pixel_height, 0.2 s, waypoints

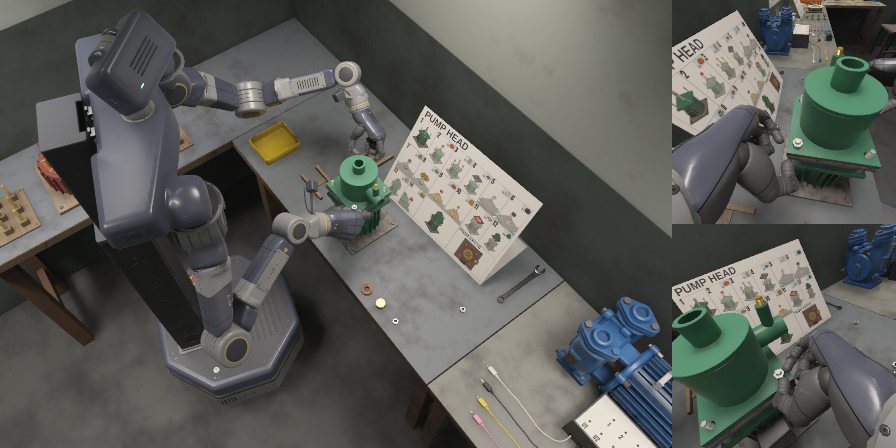R 8 1295 826, 20 67 72, 96 0 -26, 1, tips 17 35 104, 19 58 107, 7 43 70, -10 41 62, -22 40 56. L 35 1290 989, -27 82 -51, -88 0 47, 14, tips 17 -27 107, 18 -67 108, 6 -44 74, -10 -40 66, -21 -39 59. Base. Camera 1466, -3 86 52, 100 3 0

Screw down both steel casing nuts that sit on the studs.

R355209169500501500505t500496501i500504500m500500501r500500500l500500500 L362159175500500500501t501500500i500500500m500500499r500500499l500500500 B500500500
